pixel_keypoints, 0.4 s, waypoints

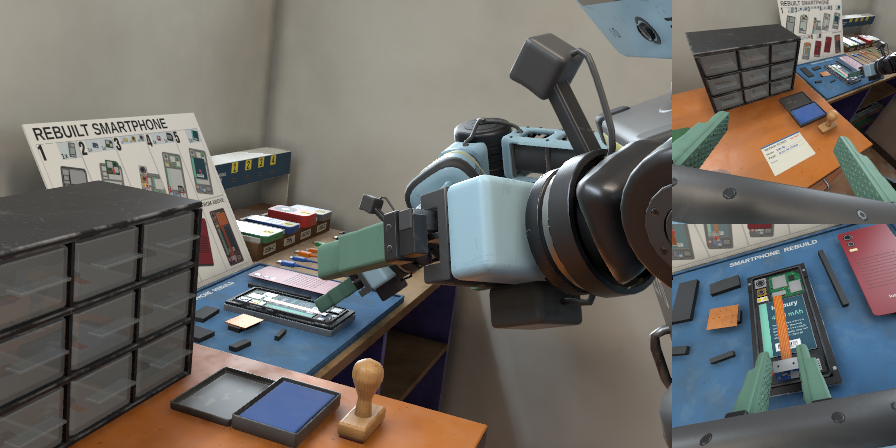R -10 112 1170, -74 53 41, 40 -15 91, 26. L 50 27 493, -55 19 82, 84 10 54, 110. Base. Camera 419, 10 -97 -22

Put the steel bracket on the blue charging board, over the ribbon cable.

R554556502486622503498612499 L729511500654572500492552500 B500500500
